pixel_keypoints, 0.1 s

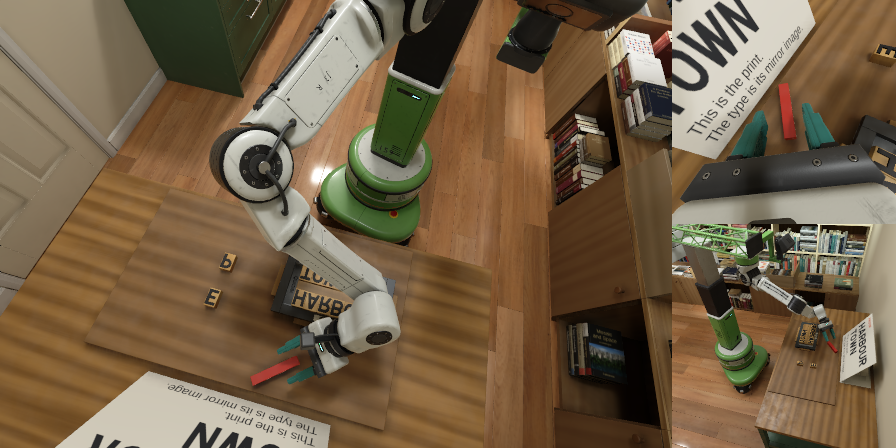R -95 290 647, -74 53 41, -41 -84 35, 50. Base. Camera 794, 6 -41 -91

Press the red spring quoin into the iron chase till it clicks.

R491677506454728510445689502 B500500500
